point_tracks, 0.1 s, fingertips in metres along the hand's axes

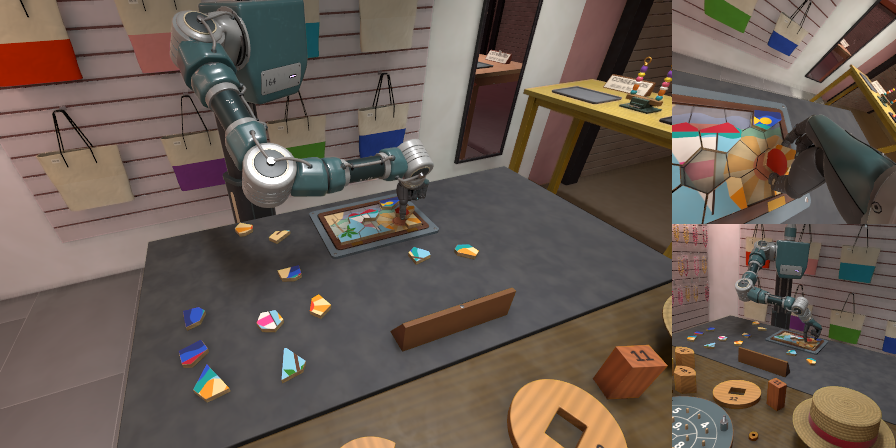R 190 -42 952, 2 82 58, 28 -56 78, 27, tips 15 17 124, 15 75 125, 7 45 64, -11 42 58, -22 42 52. Base. Camera 562, -3 -82 -58
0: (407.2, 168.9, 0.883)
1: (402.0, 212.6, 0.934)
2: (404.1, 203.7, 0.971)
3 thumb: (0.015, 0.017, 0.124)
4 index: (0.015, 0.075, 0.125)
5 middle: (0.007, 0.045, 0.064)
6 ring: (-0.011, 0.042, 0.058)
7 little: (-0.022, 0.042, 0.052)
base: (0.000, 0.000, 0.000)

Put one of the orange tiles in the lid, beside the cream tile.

0: (406.6, 169.1, 0.883)
1: (401.7, 211.4, 0.939)
2: (403.1, 205.3, 0.964)
3 thumb: (0.016, 0.025, 0.123)
4 index: (0.016, 0.067, 0.124)
7 little: (-0.021, 0.041, 0.053)
